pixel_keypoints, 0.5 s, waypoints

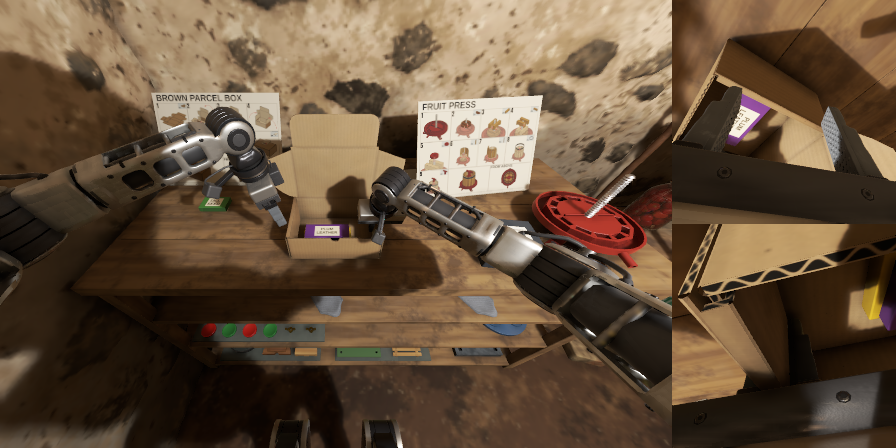R 110 9 639, 0 41 91, -100 0 0, 9. L -144 -37 537, 13 55 83, -42 -73 54, 72. Base. Head 0 45. Camera 1281, 0 -71 -71

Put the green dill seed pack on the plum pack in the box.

R545475505541505503534505503 L370434479394460487415493515 B500500500
